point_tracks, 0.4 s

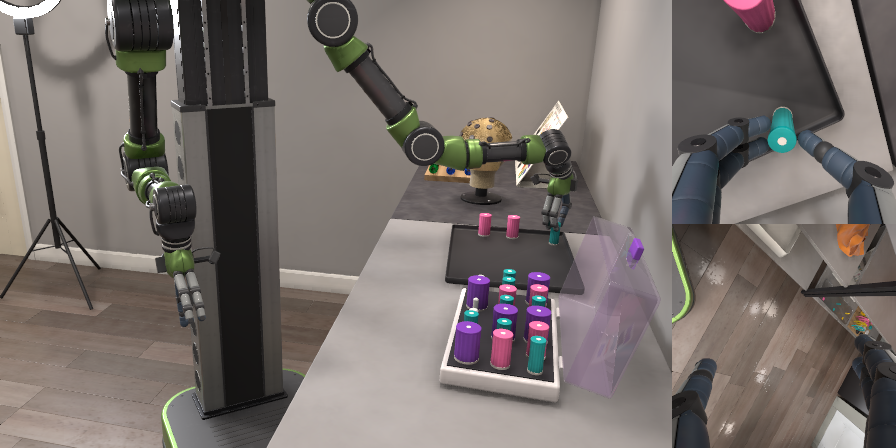R -301 191 1288, 21 97 -14, 37 -21 -91, 126, tips 0 -75 146, 12 74 147, -12 74 147. L 612 -2 1746, 0 94 33, 71 -23 66, 26, tips 0 22 145, 12 -21 146, -12 -21 146. Base. Camera 636, 0 -94 -33
0: (177.8, 259.3, 1.304)
1: (182.9, 319.0, 1.354)
2: (194.1, 313.6, 1.222)
3: (0.000, -0.075, 0.146)
4: (0.012, 0.074, 0.147)
5: (-0.012, 0.074, 0.147)
10: (560.7, 180.5, 1.706)
11: (559.6, 220.4, 1.761)
12: (551.6, 224.3, 1.730)
13: (0.000, 0.022, 0.145)
14: (0.012, -0.021, 0.146)
15: (-0.012, -0.021, 0.146)
base: (0.000, 0.000, 0.000)

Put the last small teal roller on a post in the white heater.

0: (177.9, 259.3, 1.304)
1: (183.0, 318.9, 1.354)
2: (194.2, 313.6, 1.222)
10: (560.7, 181.3, 1.706)
11: (557.7, 222.0, 1.754)
12: (553.5, 224.1, 1.738)
13: (0.000, 0.018, 0.145)
14: (0.012, -0.014, 0.147)
15: (-0.012, -0.013, 0.147)
